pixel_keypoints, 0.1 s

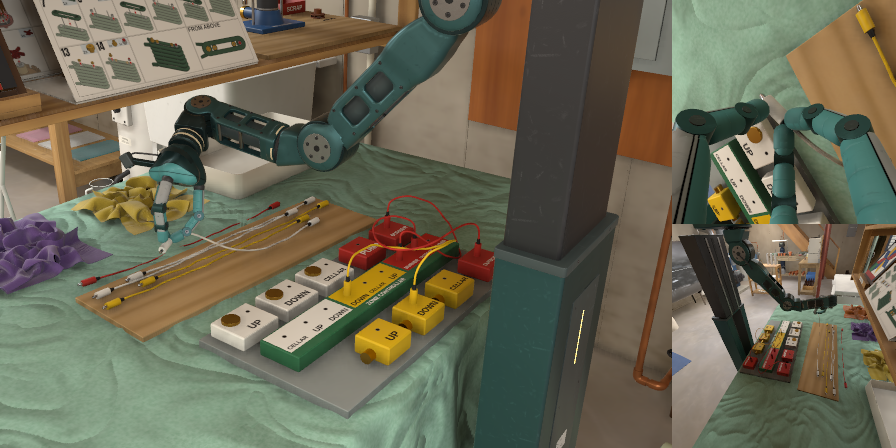R -295 20 1367, -13 99 -7, 21 9 97, 12, tips 0 -23 153, 8 5 150, -8 5 150. Base. Camera 1549, 2 -91 -42

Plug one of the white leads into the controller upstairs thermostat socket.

R343403495331502499336504491i487493491m513493491 B500500500
